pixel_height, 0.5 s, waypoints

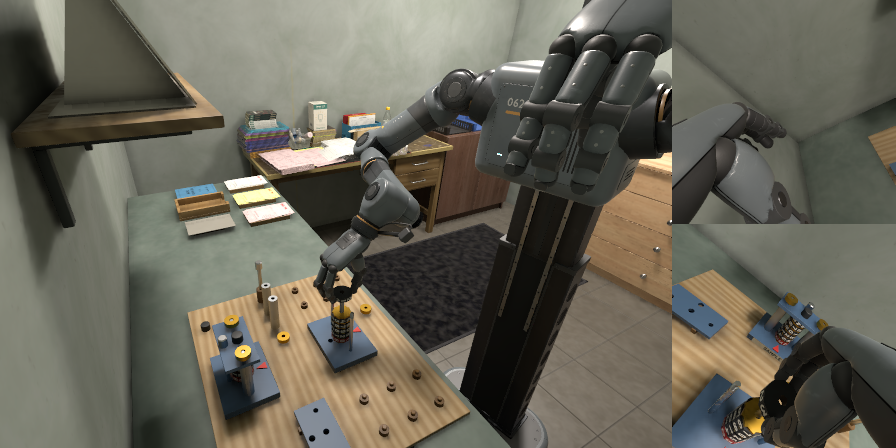R 20 511 626, 0 100 -1, -89 -1 -46, 38, tips 17 19 123, 26 73 125, 6 74 124, -14 42 57. L 192 88 296, 0 100 0, 76 0 65, 96, tips 17 13 122, 29 -106 123, 6 -107 125, -18 -107 121. Base. Camera 674, 1 48 88, 100 -1 0

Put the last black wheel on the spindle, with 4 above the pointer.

R341298142500499500485t501512498i499493499m500493499r500499500
